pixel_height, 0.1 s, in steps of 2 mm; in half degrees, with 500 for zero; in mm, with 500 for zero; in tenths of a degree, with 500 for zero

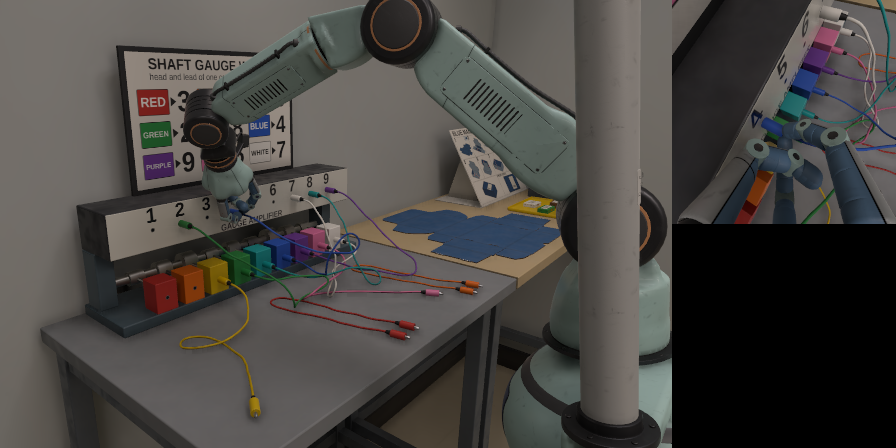R -197 262 1023, 6 78 62, 70 41 -58, 14, tips 0 28 101, 7 2 142, -8 6 143. Base. Camera 1295, 0 27 96, 100 -1 0

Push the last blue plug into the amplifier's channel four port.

R239210516500500500486t500501501i487498493m511495493 B500500500
